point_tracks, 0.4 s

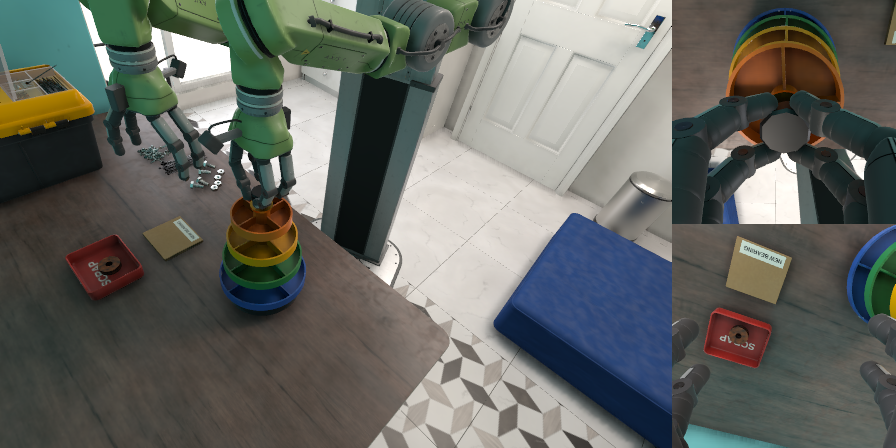R -300 -116 608, -13 71 69, 92 35 -19, 113, tips 19 -65 146, 18 65 147, -18 65 146, -18 -65 147. L -119 -51 581, -12 71 69, -70 -56 45, 7, tips 20 11 145, 18 -12 145, -18 -9 144, -18 10 144. Base. Camera 632, 12 -71 -69
0: (139.7, 85.0, 0.524)
1: (125.6, 142.1, 0.620)
2: (190.6, 166.8, 0.595)
3: (0.019, -0.065, 0.146)
4: (0.018, 0.065, 0.147)
5: (-0.018, 0.065, 0.146)
6: (-0.018, -0.065, 0.147)
10: (259.6, 125.1, 0.497)
11: (256.2, 187.4, 0.587)
12: (266.5, 196.1, 0.575)
13: (0.020, 0.011, 0.145)
14: (0.018, -0.012, 0.145)
15: (-0.018, -0.009, 0.144)
16: (-0.018, 0.010, 0.144)
base: (0.000, 0.000, 0.000)

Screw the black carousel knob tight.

0: (139.4, 85.3, 0.524)
1: (125.3, 142.2, 0.620)
2: (190.5, 167.1, 0.595)
3: (0.019, -0.065, 0.147)
6: (-0.018, -0.066, 0.147)
10: (258.6, 125.0, 0.495)
11: (258.8, 187.7, 0.585)
12: (261.8, 195.5, 0.573)
13: (0.019, -0.006, 0.136)
14: (0.018, 0.015, 0.130)
15: (-0.018, 0.015, 0.130)
16: (-0.018, -0.014, 0.131)
